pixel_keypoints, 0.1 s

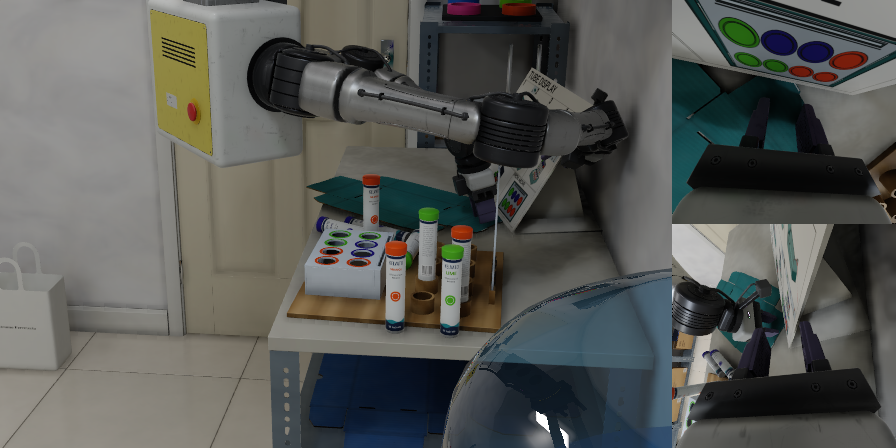R 438 -138 1834, -23 21 95, 94 31 15, 39. L 314 -24 1973, 26 90 35, 13 33 -94, 35. Base. Camera 1528, 0 -94 -34

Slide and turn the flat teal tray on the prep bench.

R749366500 L634415501649498503643486500 B500500500
